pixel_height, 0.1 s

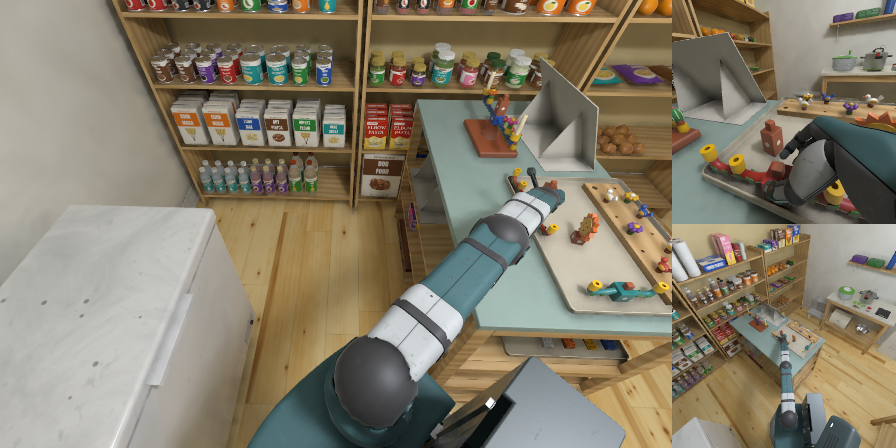R 658 716 747, 0 71 70, 100 0 1, 23, tips 15 21 124, 15 73 125, 6 44 74. Base. Head -40 49. Camera 776, 0 75 66, 100 0 0

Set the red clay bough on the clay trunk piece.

R534196059500500500496t500503500i500495500m500500499 B500500500
